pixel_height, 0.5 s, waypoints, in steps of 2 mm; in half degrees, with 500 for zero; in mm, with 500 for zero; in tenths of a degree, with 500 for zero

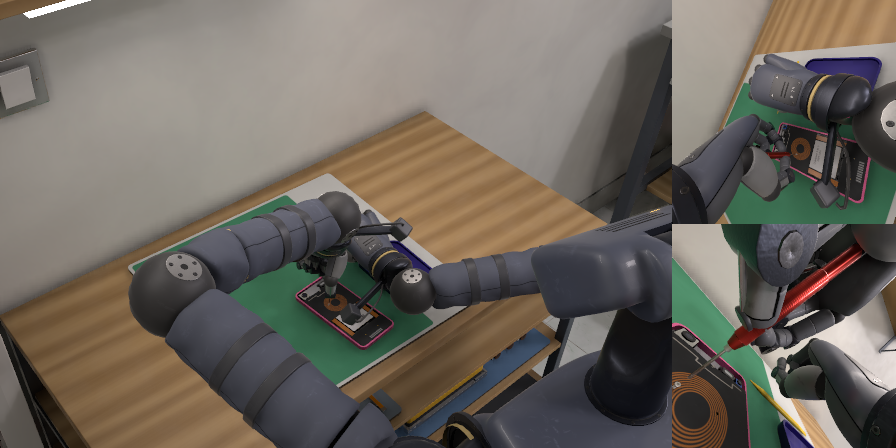R 26 961 1057, -26 64 73, -52 -72 45, 0, tips 35 65 102, 21 42 64, 5 40 64, -10 38 59, -22 38 55. L 8 946 909, -7 97 -22, 9 -21 -97, 0, tips 19 -36 107, 19 -57 108, 6 -45 63, -10 -43 56, -22 -42 51. Base. Camera 1796, 2 66 75, 100 -2 0

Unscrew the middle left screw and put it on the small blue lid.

R337236417t500500500i500500501m500500500r500500500l500500500 L326289425501609500500t501492496i501505497m500500500r500501500l500500500
